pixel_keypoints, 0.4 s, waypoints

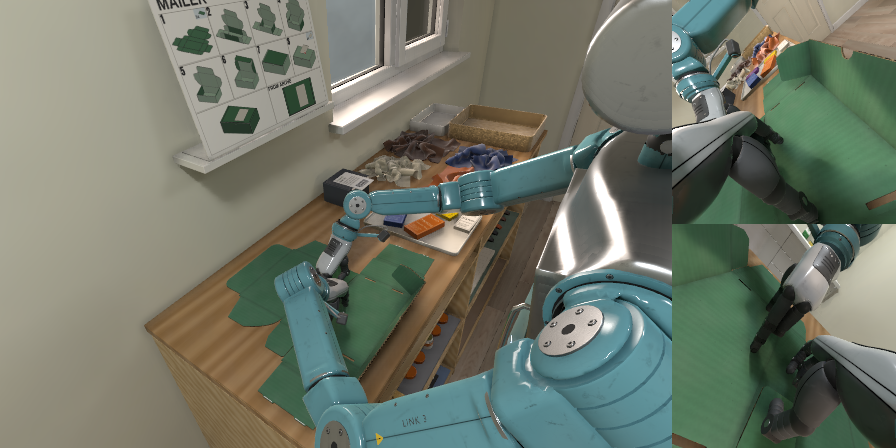R -9 160 953, 0 79 61, -69 45 -57, 26, tips 16 18 106, 16 75 108, 6 43 74. L 1 214 863, 4 81 59, -43 55 -72, 65, tips 15 9 124, 15 -99 126, 6 -44 74. Base. Camera 686, -6 -81 -58

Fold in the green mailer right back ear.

R503498488510547491495564486t499500500i500500500m500500501 L497590508493664513506631500t500485502i501505501m500500499 B500500500
